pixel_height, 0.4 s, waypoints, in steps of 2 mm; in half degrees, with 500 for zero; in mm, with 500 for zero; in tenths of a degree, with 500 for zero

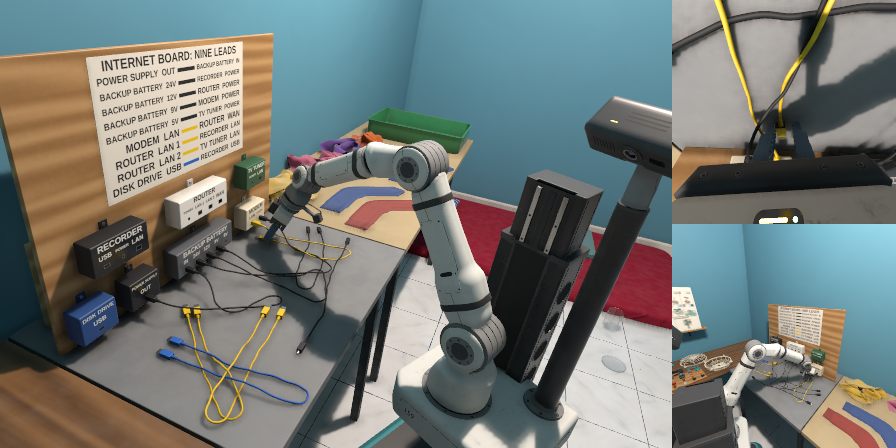R -134 673 1160, -46 88 7, -15 0 -99, 24. Base. Camera 1457, 5 47 88, 100 -10 0

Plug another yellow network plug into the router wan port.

R267236390500500500501 B500500500
